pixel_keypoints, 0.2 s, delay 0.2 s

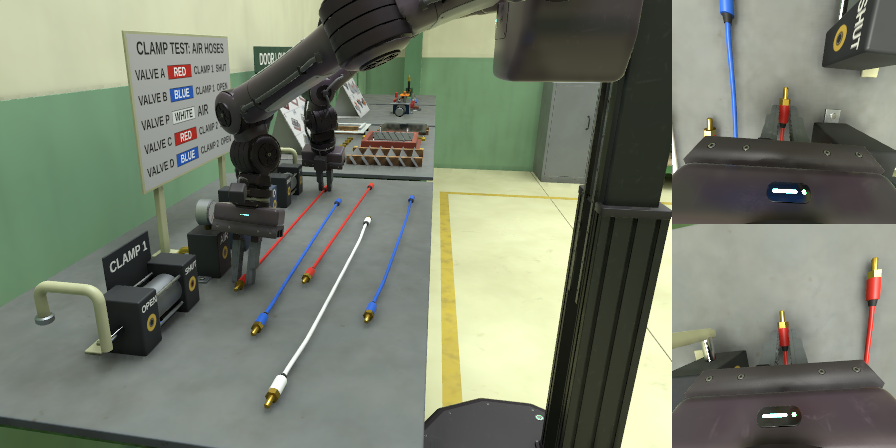R -30 -107 1438, 4 78 62, 97 11 -20, 14. L -157 89 870, -11 99 8, -98 -12 17, 14. Base. Camera 382, 0 -95 -32

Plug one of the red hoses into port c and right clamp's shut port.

R487370491485426490492427493 L416445491402549492414552493 B500500500
